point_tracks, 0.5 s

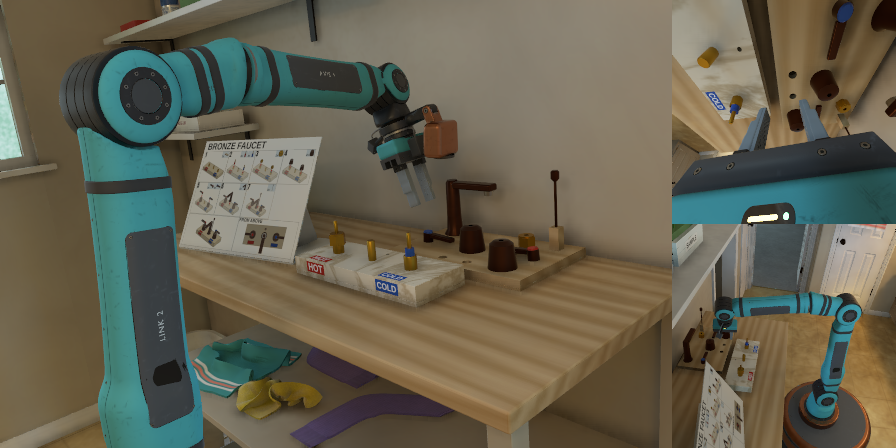R 167 -52 1142, 34 94 1, 66 -25 71, 42. Base. Camera 382, -11 -97 -23
0: (399.8, 138.6, 1.140)
1: (411.5, 199.9, 1.120)
2: (429.2, 193.1, 1.164)
base: (0.000, 0.000, 0.000)

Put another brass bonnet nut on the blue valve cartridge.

0: (448.5, 155.2, 1.107)
1: (489.9, 206.4, 1.100)
2: (480.9, 199.8, 1.161)
